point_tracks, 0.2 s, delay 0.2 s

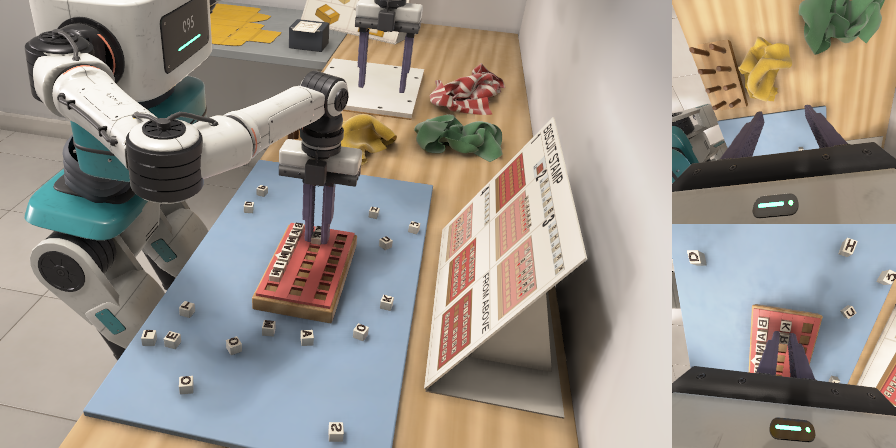R -33 18 1075, -5 84 55, 98 15 -14, 17. L 99 -301 1310, -5 83 55, 98 16 -15, 77. Base. Camera 664, 5 -84 -55
0: (319.0, 172.9, 1.010)
1: (306.1, 231.3, 1.078)
2: (326.6, 234.6, 1.073)
10: (386.8, 25.7, 1.244)
11: (403.7, 85.1, 1.303)
12: (359.2, 79.6, 1.317)
base: (0.000, 0.000, 0.000)

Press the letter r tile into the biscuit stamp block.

0: (318.7, 180.9, 1.018)
1: (310.5, 239.1, 1.085)
2: (321.5, 240.9, 1.082)
